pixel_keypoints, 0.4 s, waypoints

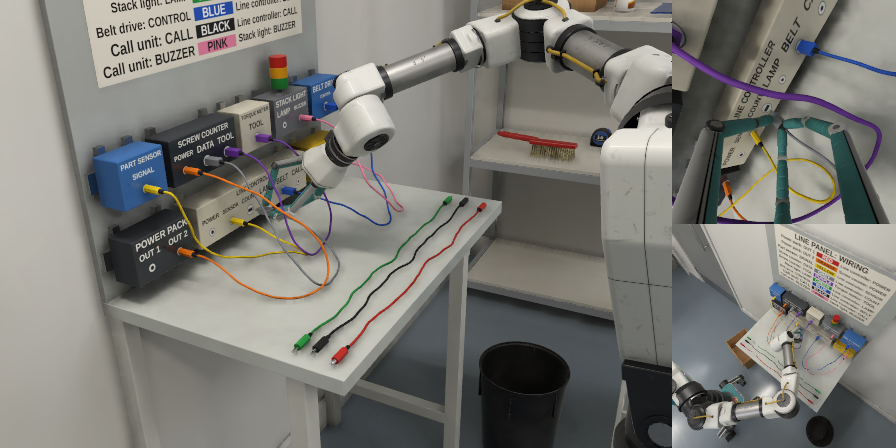R -121 -25 1332, -61 50 62, 62 78 -2, 13, tips 0 -24 200, 8 1 197, -7 1 197. Base. Camera 584, -4 -91 -41

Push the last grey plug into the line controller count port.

R471433504434475503439487504t500500500i488499496m512499496 B500500500
